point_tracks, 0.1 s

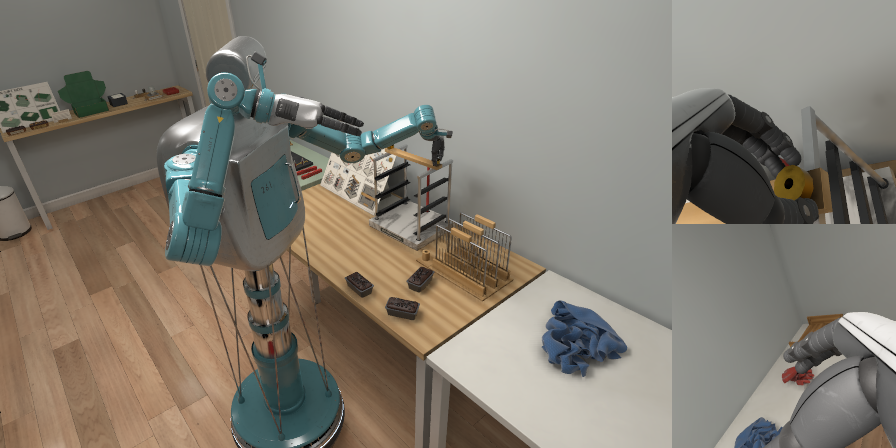R 1 -210 955, 67 6 74, 69 32 -65, 96, tips 15 -12 123, 21 106 124, 4 106 125. L 375 -240 1754, 9 85 51, -42 50 -76, 29, tips 15 -24 124, 24 -68 125, 6 -69 125. Base. Camera 1871, -8 -85 -52
0: (291.9, 105.0, 0.866)
1: (316.4, 114.8, 0.992)
2: (355.9, 125.2, 0.917)
3: (0.015, -0.012, 0.123)
4: (0.021, 0.106, 0.124)
5: (0.004, 0.106, 0.125)
10: (436.2, 128.0, 1.692)
11: (433.8, 161.4, 1.735)
12: (437.2, 156.2, 1.773)
13: (0.015, -0.024, 0.124)
14: (0.024, -0.068, 0.125)
15: (0.006, -0.069, 0.125)
base: (0.000, 0.000, 0.000)

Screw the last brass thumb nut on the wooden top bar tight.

0: (292.0, 105.1, 0.866)
1: (316.5, 114.8, 0.992)
2: (356.0, 125.2, 0.917)
10: (436.4, 127.9, 1.690)
11: (436.7, 161.0, 1.734)
12: (434.3, 156.3, 1.772)
13: (0.014, -0.024, 0.124)
14: (0.024, -0.065, 0.125)
15: (0.007, -0.065, 0.125)
